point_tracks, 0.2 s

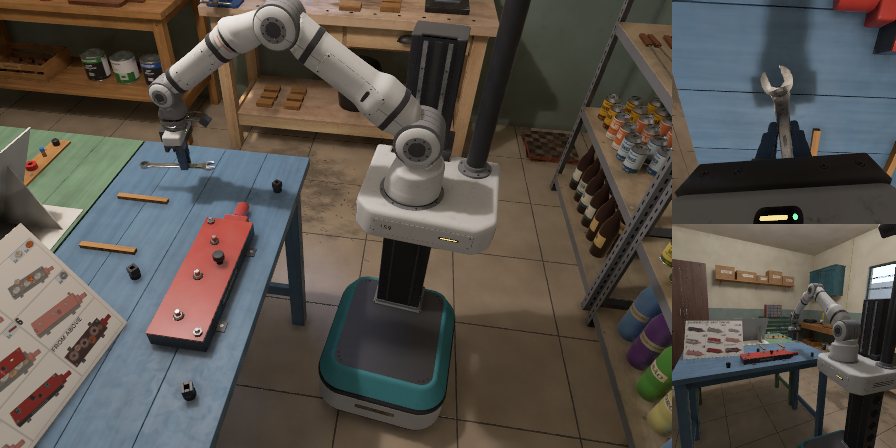R -427 -173 1356, 0 73 68, -3 68 -73, 18. Base. Camera 898, 1 -73 -68
0: (174.9, 125.2, 1.275)
1: (186.2, 158.1, 1.370)
2: (182.7, 166.0, 1.343)
base: (0.000, 0.000, 0.000)

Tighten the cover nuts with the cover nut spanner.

0: (178.5, 114.5, 1.317)
1: (189.2, 148.2, 1.409)
2: (186.0, 153.7, 1.389)
